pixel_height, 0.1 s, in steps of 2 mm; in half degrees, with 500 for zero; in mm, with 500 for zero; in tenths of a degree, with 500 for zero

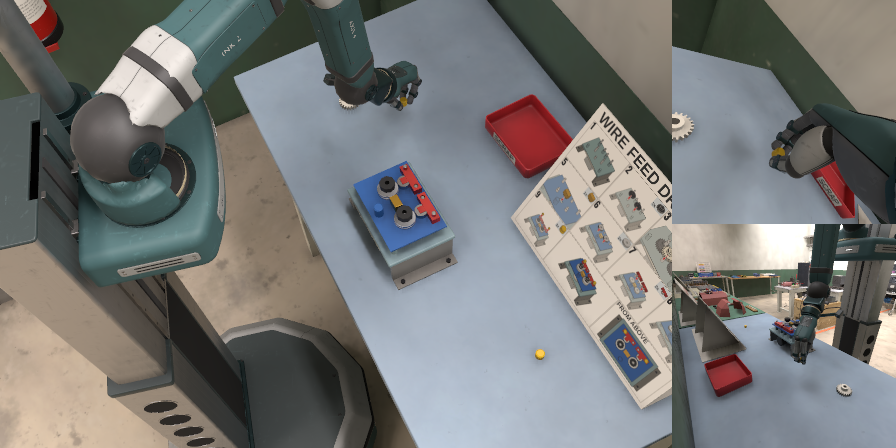R -7 1200 979, 8 99 8, 66 -11 74, 7, tips 15 34 124, 24 56 125, 6 56 126. Base. Camera 2138, -10 86 50, 99 12 0

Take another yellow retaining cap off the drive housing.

R401095451498495501493t501512496i498493498m500495498 B500500500
